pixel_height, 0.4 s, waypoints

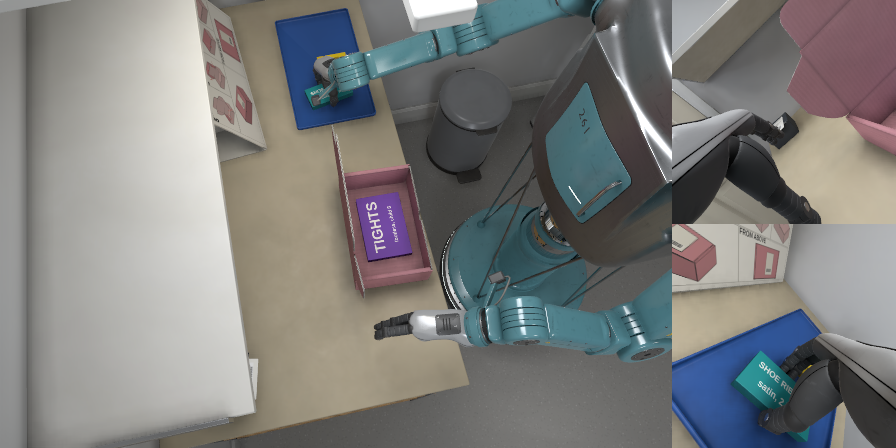R -47 1116 777, 0 100 0, -41 0 91, 52, tips 15 12 125, 21 79 126, 4 79 125. L 113 992 161, -34 94 -1, 94 34 3, 96, tips 15 12 123, 21 -106 124, 4 -106 125. Base. Camera 1135, -2 94 35, 100 2 0

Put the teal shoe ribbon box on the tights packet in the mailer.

R326088027500500500483t500513498i500492499m500494499 L408330143500500500499t500500500i500500500m500500500 B500500500
